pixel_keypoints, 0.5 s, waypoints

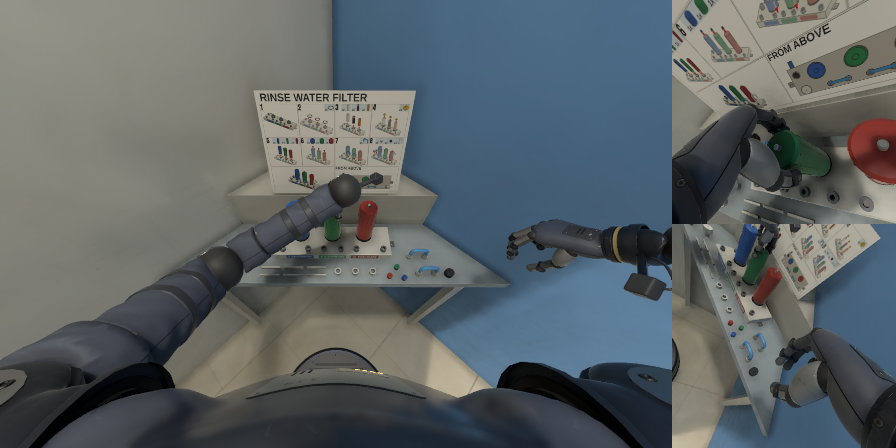R 417 80 498, 0 57 82, -61 -65 45, 25, tips 15 27 125, 23 66 126, 7 67 126, -10 41 66, -21 39 60. L -13 -44 713, 2 57 82, 47 72 -51, 55, tips 15 -11 124, 24 -81 126, 6 -80 125, -10 -40 66, -21 -39 60. Base. Head 0 55. Camera 737, 0 -57 -82

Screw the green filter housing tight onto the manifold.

R731508500t500500500i500501500m500500500r500500500l500500500 L494436501500487507491469494t501493499i500507500m500506500r500500499l500500499 B500500500
